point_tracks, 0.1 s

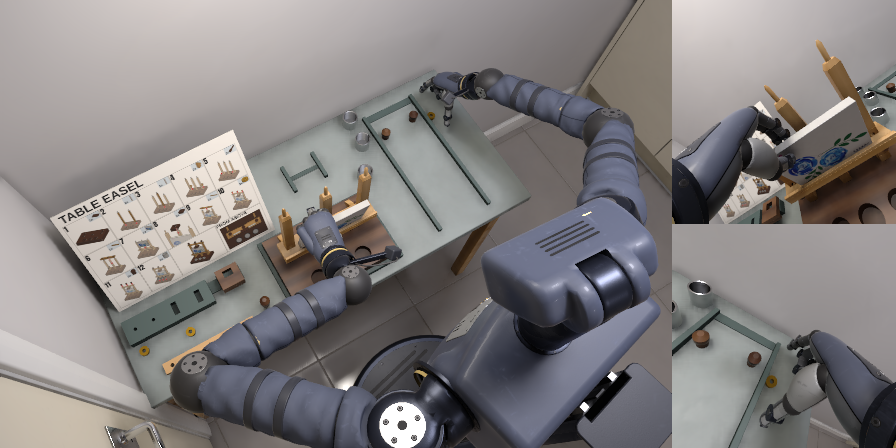R 262 -316 1598, -17 46 87, -50 -80 33, 73, tips 15 -13 123, 15 106 123, 6 44 75, -10 40 66, -21 39 60. L -35 8 1269, -19 0 98, 38 92 8, 9, tips 16 -34 124, 24 -59 125, 7 -58 125, -10 -43 56, -22 -41 51. Base. Camera 1405, 1 -39 -92
0: (448.4, 74.2, 1.493)
1: (443.2, 117.5, 1.583)
2: (423.9, 91.8, 1.613)
3: (0.015, -0.013, 0.123)
4: (0.015, 0.106, 0.123)
5: (0.006, 0.044, 0.075)
6: (-0.010, 0.040, 0.066)
7: (-0.021, 0.039, 0.060)
10: (328.6, 227.3, 1.151)
11: (321.0, 233.0, 1.270)
12: (315.7, 220.3, 1.268)
13: (0.016, -0.034, 0.124)
14: (0.024, -0.059, 0.125)
15: (0.007, -0.058, 0.125)
16: (-0.010, -0.043, 0.056)
17: (-0.022, -0.041, 0.051)
base: (0.000, 0.000, 0.000)

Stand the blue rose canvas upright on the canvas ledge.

0: (448.4, 74.1, 1.493)
1: (443.2, 117.4, 1.583)
2: (424.0, 91.7, 1.613)
10: (325.1, 223.7, 1.154)
11: (316.8, 227.7, 1.273)
12: (313.2, 219.0, 1.271)
13: (0.017, -0.053, 0.117)
14: (0.022, -0.051, 0.122)
15: (0.006, -0.047, 0.120)
16: (-0.011, -0.042, 0.056)
17: (-0.021, -0.041, 0.051)
